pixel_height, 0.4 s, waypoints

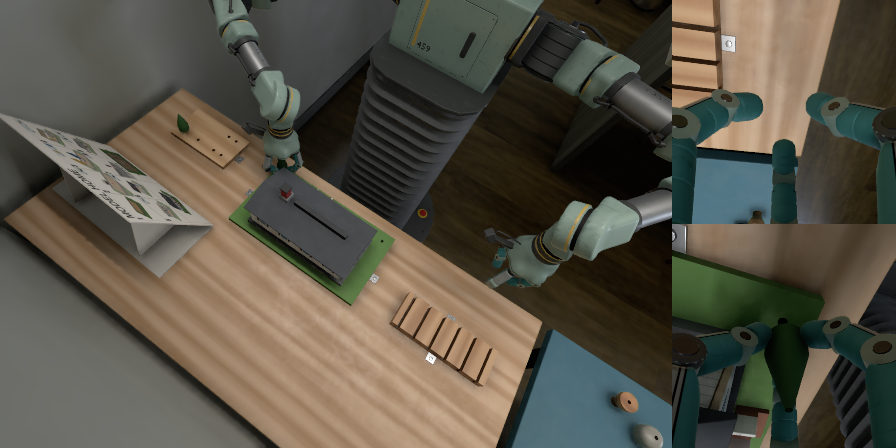R -59 803 563, 0 100 0, 73 0 68, 22, tips 0 -18 145, 18 11 145, -16 10 146. L 441 680 229, 0 100 0, -6 0 100, 35, tips 0 26 146, 22 -13 146, -22 -13 146. Base. Camera 859, 10 89 44, 99 -11 0

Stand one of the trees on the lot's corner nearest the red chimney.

R281168050502500498499t500529481i463478469m537479468 L500274179500500500501t500500500i500500500m500500499
